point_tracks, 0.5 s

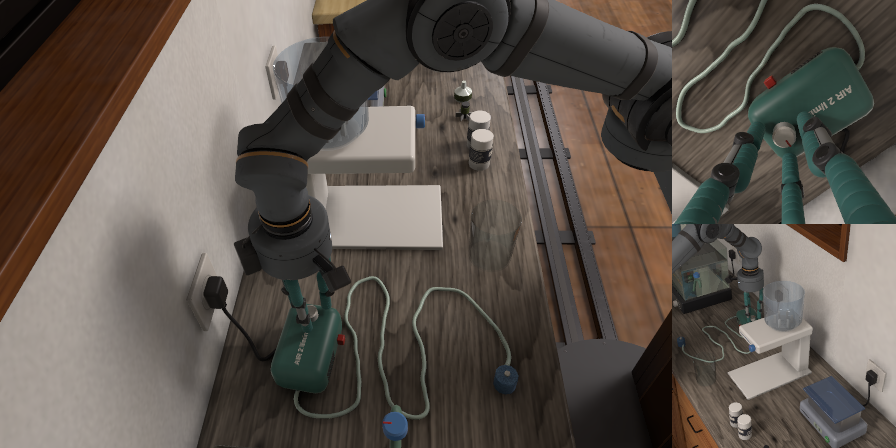R -41 127 809, 10 66 74, -10 75 -66, 39. Camera 759, -10 -67 -74
0: (295.9, 258.0, 0.720)
1: (310.5, 290.8, 0.829)
2: (305.2, 324.3, 0.790)

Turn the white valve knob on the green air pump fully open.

0: (296.6, 259.7, 0.724)
1: (310.0, 297.9, 0.825)
2: (306.7, 319.4, 0.800)
